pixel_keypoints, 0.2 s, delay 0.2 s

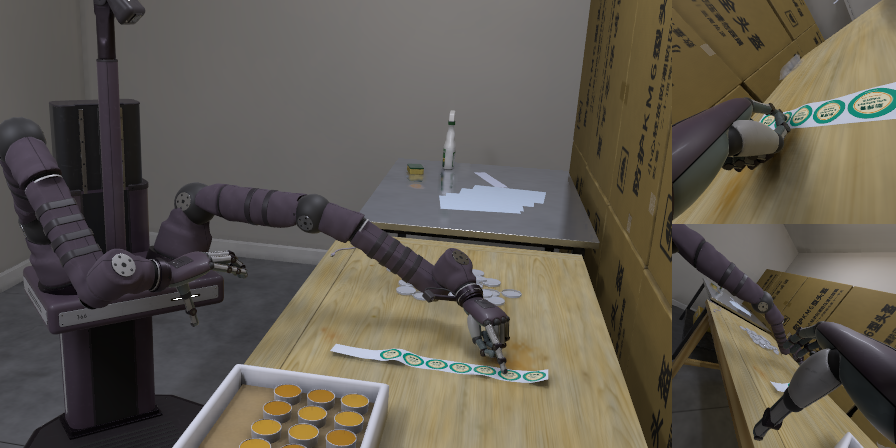R -250 149 1517, 44 64 63, 59 -74 33, 114, tips 15 -25 137, 21 110 141, 4 109 141, -12 110 136, -28 111 118. L 339 312 1629, 13 99 -7, -41 12 90, 0, tips 34 -89 105, 29 -115 141, 5 -31 67, -8 -30 61, -21 -30 56. Camera 727, 4 -96 -28

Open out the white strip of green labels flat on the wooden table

R346554500t500500500i500500500m500500500r500500500l500500500 L640600498646680497651681497t501500501i500499499m500500500l500500501
